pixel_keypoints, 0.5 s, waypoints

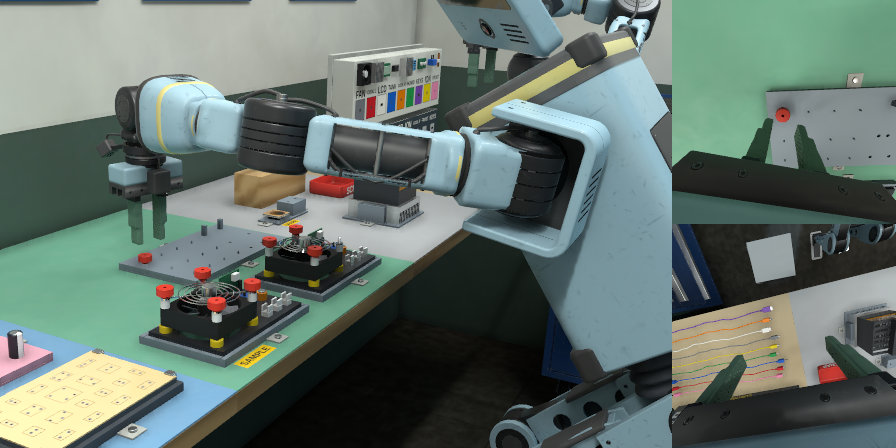R 328 -327 1853, -4 96 28, -46 23 -86, 110. L -308 16 1344, -3 96 28, 68 -19 71, 31. Base. Camera 470, 4 -96 -28

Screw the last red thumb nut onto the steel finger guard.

R647203500 L307418504322519504297528503 B500500500
